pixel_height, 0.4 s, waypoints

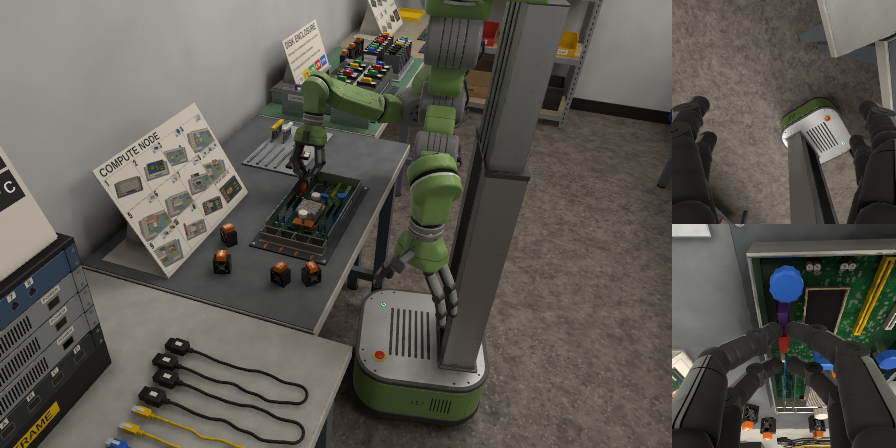R -56 796 1373, -10 95 -29, 95 1 -32, 2, tips 18 -9 147, 18 9 147, -18 9 147, -18 -9 147. L 177 684 738, 0 100 0, -73 0 68, 126, tips 18 74 147, 18 -74 147, -18 -74 147, -18 74 147. Base. Camera 863, 2 58 82, 100 -4 0

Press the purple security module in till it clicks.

R305174066500500500498t500521490i500471485m500471485r500529485 L413295179500500500500 B500500500
